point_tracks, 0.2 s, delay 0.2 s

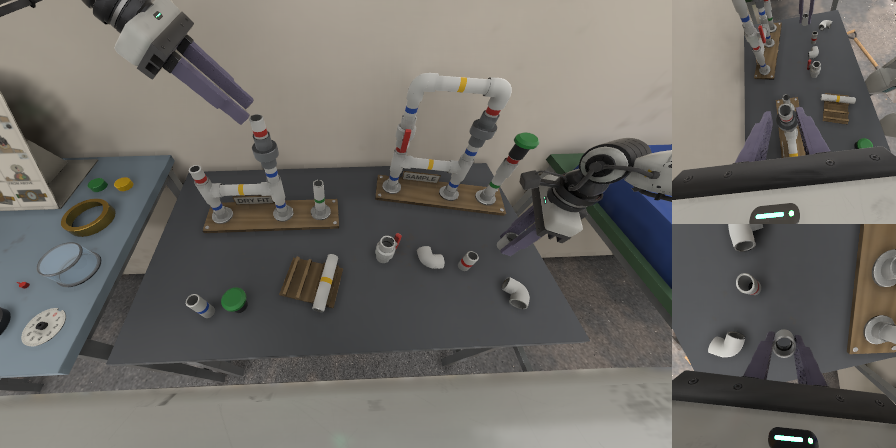R 415 46 605, -7 56 83, 34 -76 54, 33. L -171 -213 457, 62 43 66, 5 81 -58, 41. Base. Head -2 54. Camera 572, 0 -58 -81
0: (545.1, 212.7, 0.505)
1: (507.7, 251.2, 0.590)
2: (507.0, 233.6, 0.619)
10: (172.7, 47.6, 0.378)
11: (238.3, 115.8, 0.440)
12: (244.0, 97.5, 0.475)
base: (0.000, 0.000, 0.000)
head: (-0.039, 0.949)

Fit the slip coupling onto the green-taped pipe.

0: (503.2, 193.7, 0.498)
1: (471.5, 229.9, 0.592)
2: (472.7, 223.2, 0.604)
10: (137.6, 45.8, 0.385)
11: (207.1, 113.3, 0.446)
12: (215.1, 95.5, 0.481)
